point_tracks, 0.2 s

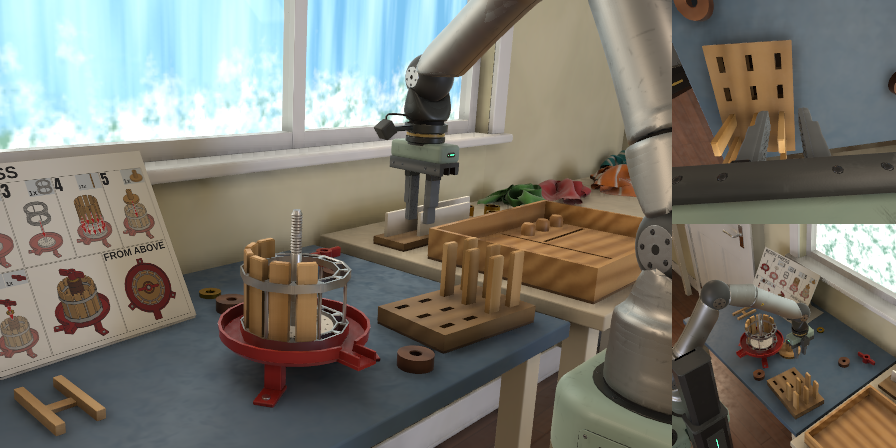R 140 -16 1152, -4 97 23, -65 -20 73, 29. Base. Camera 434, 3 -97 -23
0: (424.1, 141.3, 1.124)
1: (430.1, 216.1, 1.134)
2: (408.3, 210.5, 1.170)
base: (0.000, 0.000, 0.000)

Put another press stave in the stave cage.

0: (446.8, 144.8, 1.150)
1: (452.7, 217.8, 1.161)
2: (431.0, 212.1, 1.197)
